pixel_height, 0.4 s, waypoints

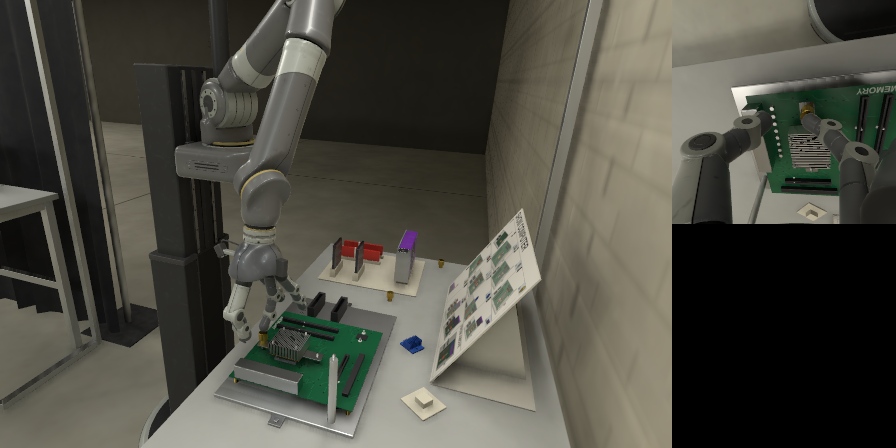R -146 469 687, -6 99 -12, 49 14 86, 34, tips 0 -26 176, 30 125 157, 0 32 181, -30 124 157. Base. Camera 566, 1 34 94, 100 -3 0

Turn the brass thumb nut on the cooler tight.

R254325096500500500509t500500500i500499501m500509502r500499501 B500500500
